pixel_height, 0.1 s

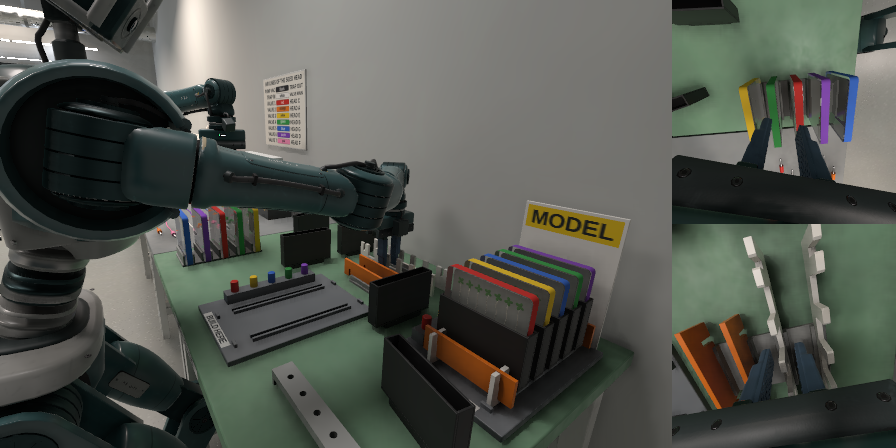R 132 320 773, 0 100 0, 83 0 55, 27. L -291 137 899, -1 100 0, -97 -1 -26, 30. Base. Camera 358, 0 28 96, 100 -1 0

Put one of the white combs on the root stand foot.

R387263031500500500491 L225175221 B500500500
